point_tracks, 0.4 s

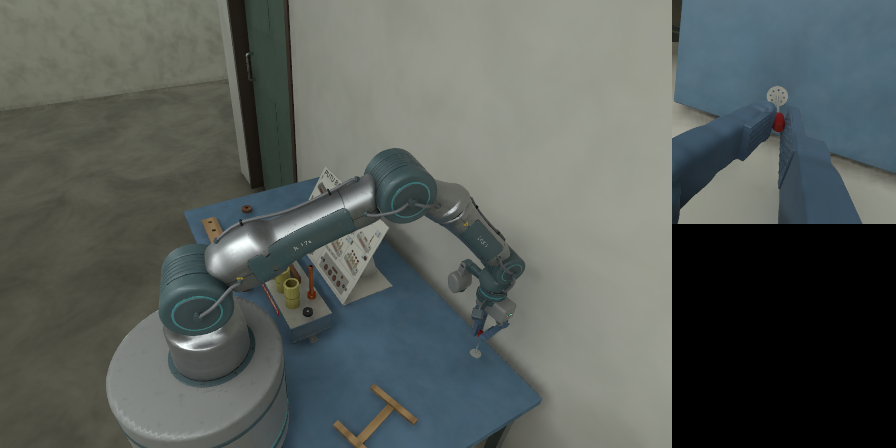R 380 286 1101, -1 80 60, -53 -51 68, 10. Base. Camera 1009, 1 -80 -60
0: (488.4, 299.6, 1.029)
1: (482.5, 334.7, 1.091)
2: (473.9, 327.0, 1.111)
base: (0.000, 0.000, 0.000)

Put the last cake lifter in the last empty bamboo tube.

0: (488.8, 298.7, 1.027)
1: (481.4, 332.7, 1.092)
2: (475.6, 327.6, 1.106)
